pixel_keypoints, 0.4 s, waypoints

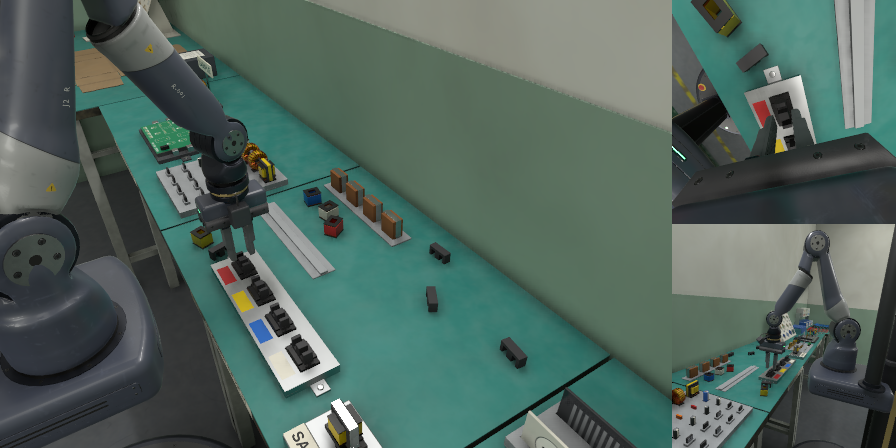R -171 47 915, 5 82 58, 87 -32 38, 24. Base. Camera 618, -5 -82 -58

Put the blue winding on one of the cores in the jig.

R411420538403512532437495539 B500500500
